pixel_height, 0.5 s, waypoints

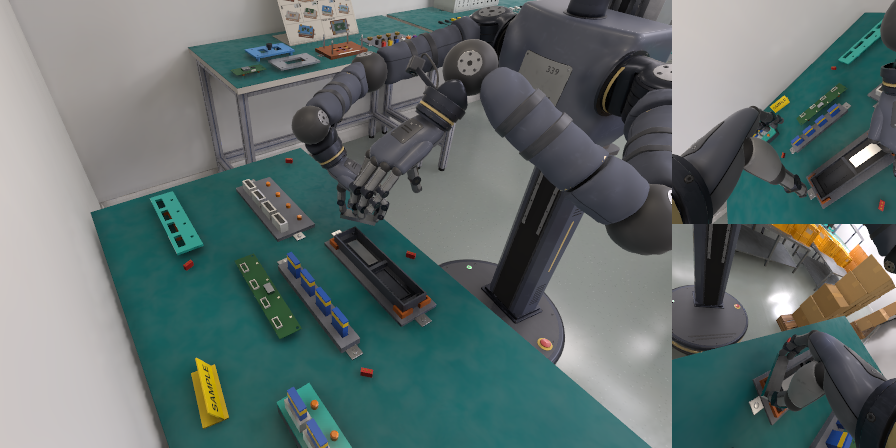R 59 566 722, 0 100 1, 94 0 -33, 61, tips 13 10 125, 24 84 126, 6 87 126, -11 43 56, -22 42 50. L 87 395 545, 0 100 0, 90 0 43, 96, tips 15 12 123, 21 -106 124, 4 -106 125, -13 -107 122, -28 -104 102. Base. Camera 646, 1 64 77, 100 -1 0

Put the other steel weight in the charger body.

R386249078499559501486t503528496i499485499m499485498r500500500l501499501 L385194251 B500500500
